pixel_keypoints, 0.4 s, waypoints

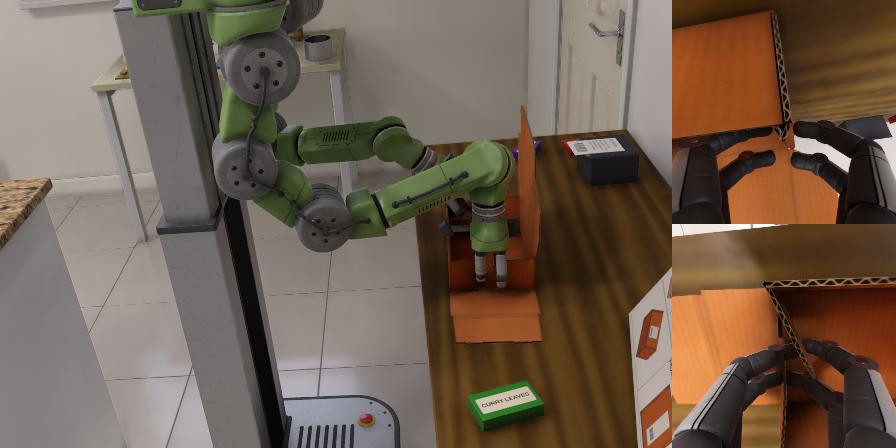R 296 112 1443, 12 86 49, 10 -50 86, 0, tips 17 13 136, 18 27 144, -18 6 136, -18 -7 137. L 321 -44 1614, 83 53 20, 20 -61 77, 18, tips 19 16 128, 18 -19 128, -18 -16 130, -18 15 127. Base. Camera 849, -11 -87 -49

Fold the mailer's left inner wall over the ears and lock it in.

R650513505650598504650589504t501514488i500474492m500485493r500516493 L603424500648459502647478499t500502503i500498502m500507501r500496503 B500500500
